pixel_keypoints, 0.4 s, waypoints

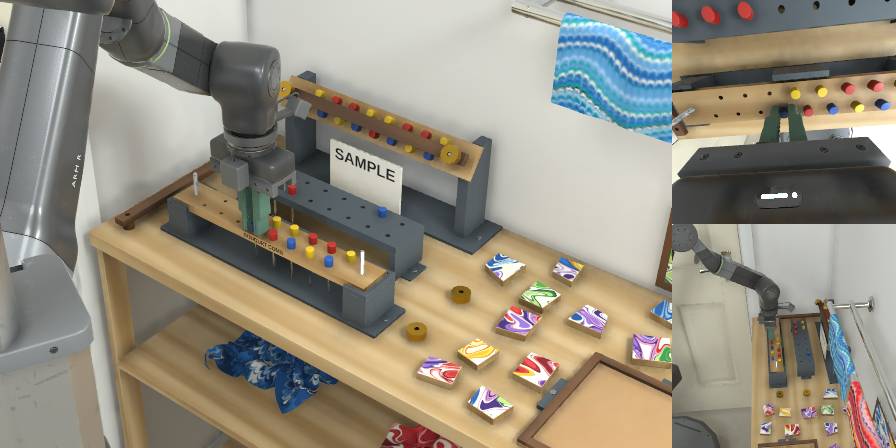R -110 -2 1520, 0 82 57, 78 36 -51, 11. Camera 944, 1 -82 -57

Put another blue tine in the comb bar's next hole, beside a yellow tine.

R415381499406485502431503497
